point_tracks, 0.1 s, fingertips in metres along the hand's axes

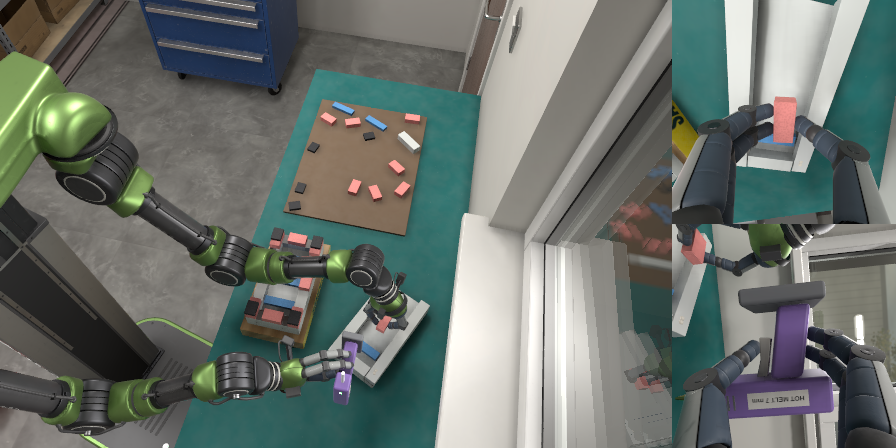R 18 304 1095, 98 -15 10, 0 -54 -84, 47, tips 0 -34 146, 12 32 147, -12 28 147. L 123 245 1284, 0 54 84, 84 46 -29, 20, tips 0 19 145, 12 -19 146, -12 -18 146. Base. Camera 1302, 1 -54 -84
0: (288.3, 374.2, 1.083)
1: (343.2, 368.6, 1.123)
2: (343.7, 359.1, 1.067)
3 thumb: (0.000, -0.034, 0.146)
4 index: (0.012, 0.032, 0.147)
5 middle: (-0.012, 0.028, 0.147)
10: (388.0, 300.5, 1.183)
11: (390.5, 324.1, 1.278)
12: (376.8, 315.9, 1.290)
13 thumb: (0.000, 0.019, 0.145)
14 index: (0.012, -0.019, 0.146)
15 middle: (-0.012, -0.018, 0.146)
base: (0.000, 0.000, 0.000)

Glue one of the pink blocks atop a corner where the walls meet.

0: (288.2, 373.1, 1.083)
1: (343.2, 366.6, 1.117)
2: (343.6, 359.0, 1.073)
3 thumb: (0.000, -0.029, 0.145)
4 index: (0.012, 0.029, 0.146)
5 middle: (-0.012, 0.026, 0.147)
10: (387.9, 299.6, 1.184)
11: (387.8, 321.6, 1.281)
12: (379.2, 316.5, 1.288)
13 thumb: (0.000, 0.017, 0.144)
14 index: (0.012, -0.017, 0.146)
15 middle: (-0.012, -0.015, 0.145)
base: (-0.005, -0.030, -0.082)
